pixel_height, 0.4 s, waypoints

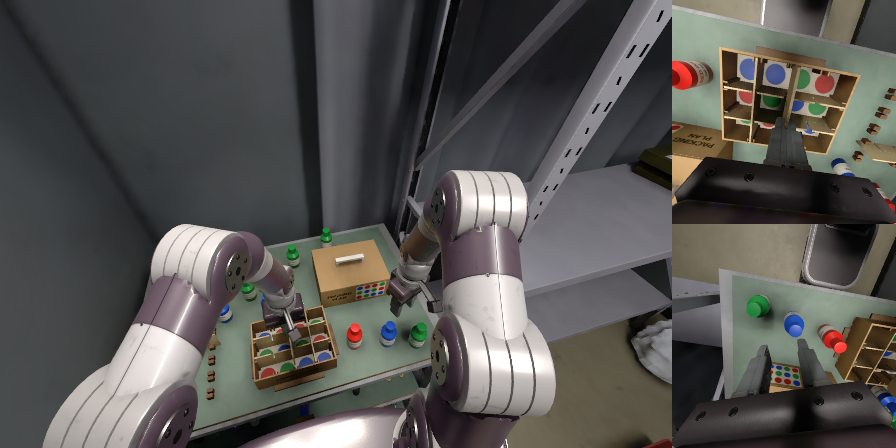R 174 676 399, 0 100 0, -81 0 -58, 38. L -128 728 361, 0 100 0, -96 0 -26, 2. Base. Camera 877, 0 69 73, 100 0 0

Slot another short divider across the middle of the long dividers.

R401305201500502500500 L289334112501500500498 B501500500
